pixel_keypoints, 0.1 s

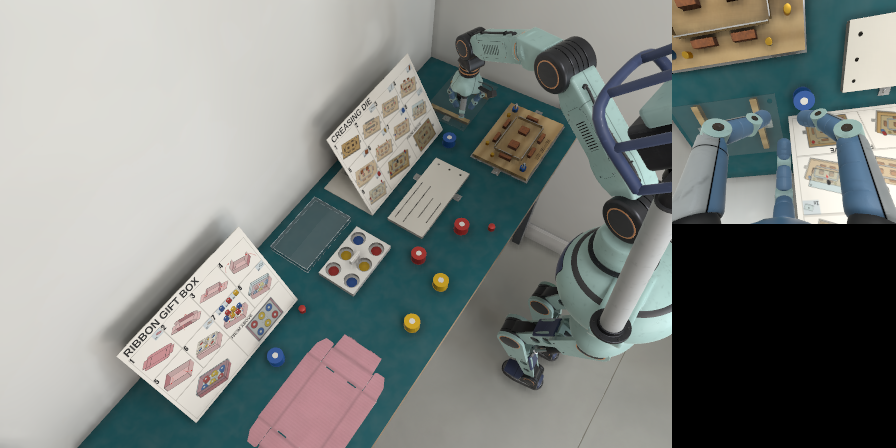R 402 -368 1749, 8 53 84, -96 27 -7, 35, tips 0 -26 147, 22 13 147, -22 13 147. Base. Camera 1443, -8 -54 -84

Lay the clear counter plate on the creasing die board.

R630283500634321501616329500t500500500i500500500m500500500 B502475501
